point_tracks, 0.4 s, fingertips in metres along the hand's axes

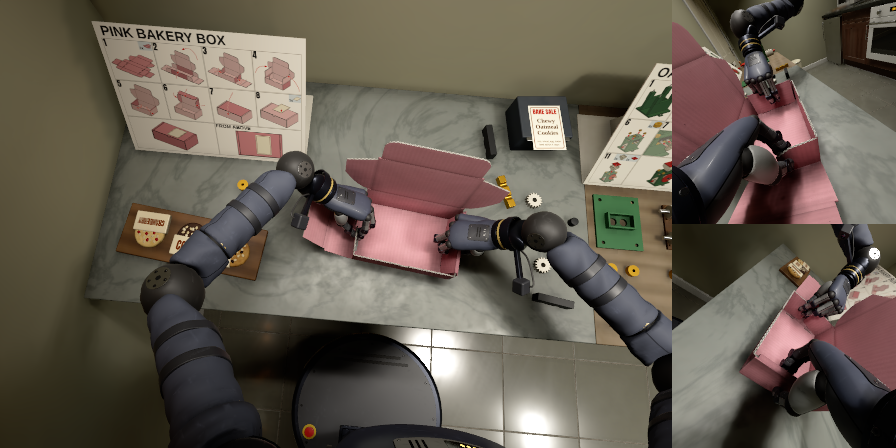R 264 57 927, -1 26 97, -98 -21 5, 16, tips 16 32 123, 23 63 124, 6 63 122, -10 43 55, -22 42 51. L 46 19 927, 11 55 83, -99 -2 15, 0, tips 16 -39 124, 24 -52 125, 7 -52 125, -10 -43 56, -22 -42 51. Base. Camera 947, 1 -26 -97
0: (470.0, 236.2, 0.811)
1: (460.5, 250.0, 0.926)
2: (444.8, 246.7, 0.928)
3 thumb: (0.016, 0.032, 0.123)
4 index: (0.023, 0.063, 0.124)
5 middle: (0.006, 0.063, 0.122)
6 ring: (-0.010, 0.043, 0.055)
7 little: (-0.022, 0.042, 0.051)
10: (351.4, 199.5, 0.828)
11: (351.2, 231.4, 0.928)
12: (360.1, 231.6, 0.925)
13 thumb: (0.016, -0.039, 0.124)
14 index: (0.024, -0.052, 0.125)
15 middle: (0.007, -0.052, 0.125)
16 ring: (-0.010, -0.043, 0.056)
17 little: (-0.022, -0.042, 0.051)
base: (0.000, 0.000, 0.000)

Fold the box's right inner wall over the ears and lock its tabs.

0: (476.2, 235.6, 0.807)
1: (457.6, 248.3, 0.923)
2: (449.0, 246.2, 0.923)
3 thumb: (0.019, 0.062, 0.109)
4 index: (0.021, 0.050, 0.119)
5 middle: (0.005, 0.052, 0.118)
6 ring: (-0.010, 0.041, 0.063)
7 little: (-0.021, 0.040, 0.056)
10: (351.3, 200.3, 0.837)
11: (350.6, 232.5, 0.937)
12: (359.4, 232.7, 0.934)
13 thumb: (0.015, -0.056, 0.117)
14 index: (0.022, -0.044, 0.122)
15 middle: (0.005, -0.042, 0.119)
